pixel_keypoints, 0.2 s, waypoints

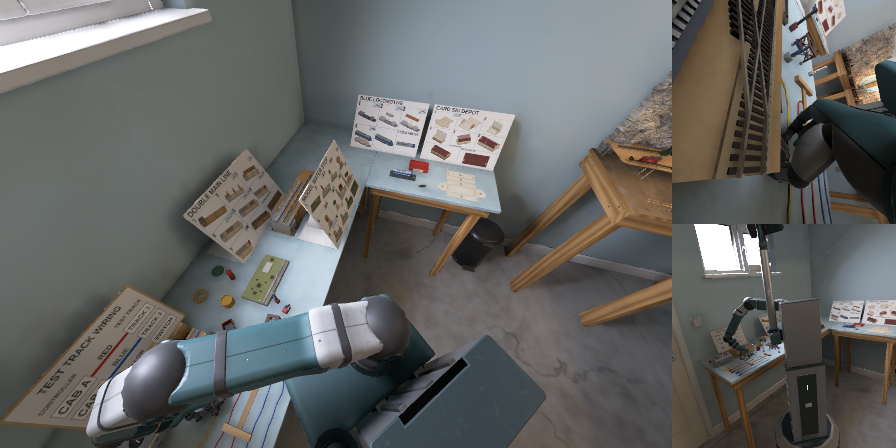R -354 538 669, 20 79 58, 78 -48 39, 9, tips 17 29 107, 18 62 108, 7 44 68. Base. Camera 858, 0 -63 -78

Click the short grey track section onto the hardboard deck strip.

R355749495375775498382767493t500503498i501495497m500500497 B500500500
